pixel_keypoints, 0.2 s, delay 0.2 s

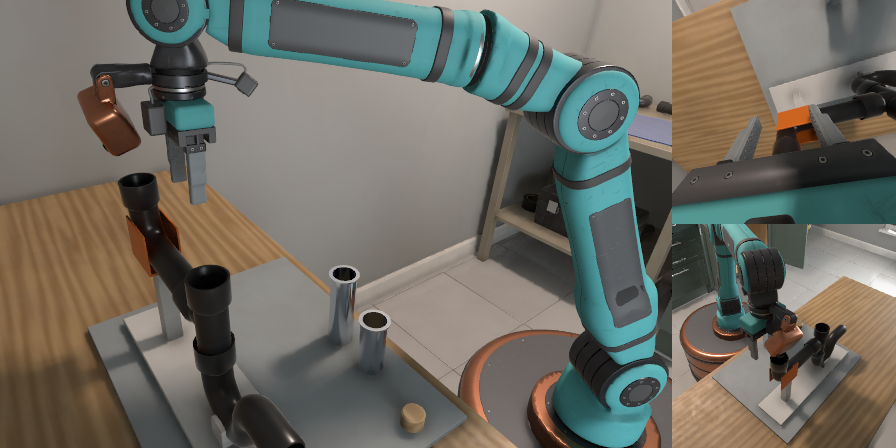R -202 -55 656, -7 87 49, 56 44 -71, 67. Camera 529, 4 -87 -50

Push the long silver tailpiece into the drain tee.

R452338537420444514442483517
